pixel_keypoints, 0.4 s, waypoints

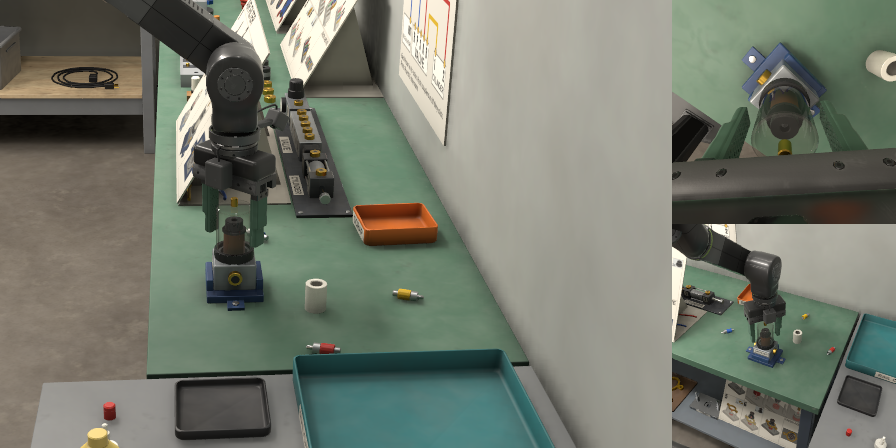R -144 8 1580, -4 91 41, 83 26 -50, 70. Base. Camera 752, 4 -91 -41

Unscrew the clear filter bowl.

R398388500384500494412514506 B500500500
